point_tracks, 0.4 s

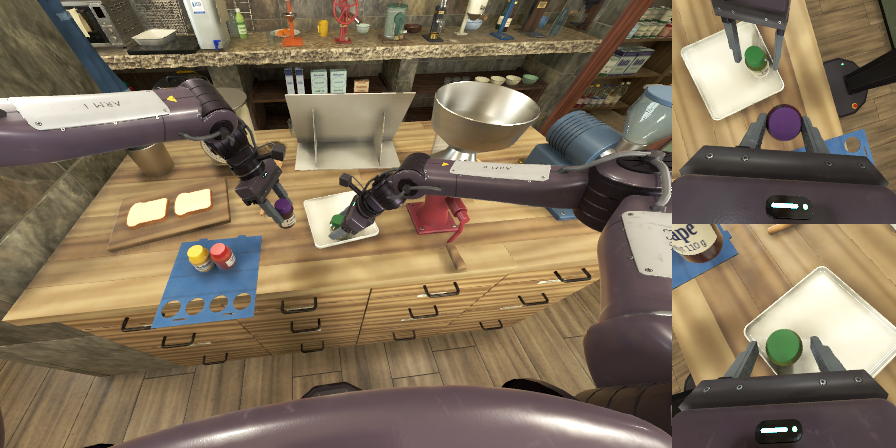R 8 3 694, -54 36 76, 35 -72 59, 75. L -134 -34 598, 40 66 64, -25 75 -62, 49. Base. Camera 586, 0 -64 -77
0: (363.6, 206.9, 0.603)
1: (331.9, 236.2, 0.666)
2: (343.2, 212.6, 0.723)
10: (252.2, 171.2, 0.521)
11: (276.3, 219.4, 0.576)
12: (286.8, 200.0, 0.619)
base: (0.000, 0.000, 0.000)

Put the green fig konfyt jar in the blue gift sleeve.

0: (363.6, 206.9, 0.603)
1: (336.0, 227.7, 0.685)
2: (339.5, 220.3, 0.703)
10: (252.0, 171.1, 0.520)
11: (277.0, 217.7, 0.579)
12: (286.0, 201.1, 0.615)
